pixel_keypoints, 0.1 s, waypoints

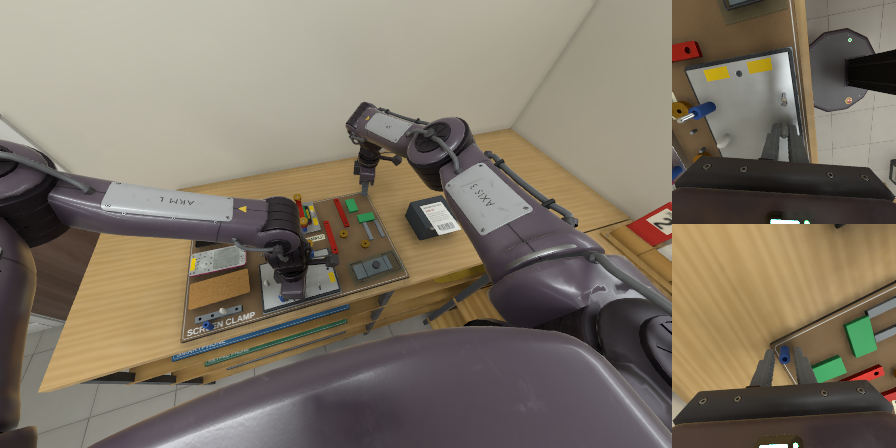R 104 -127 816, 0 59 81, -12 80 -59, 27. L -94 171 591, 0 59 81, 3 81 -59, 11. Base. Camera 625, 0 -59 -81

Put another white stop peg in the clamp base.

R531407500528444490527450510 L457566502463606497464583506 B500501500
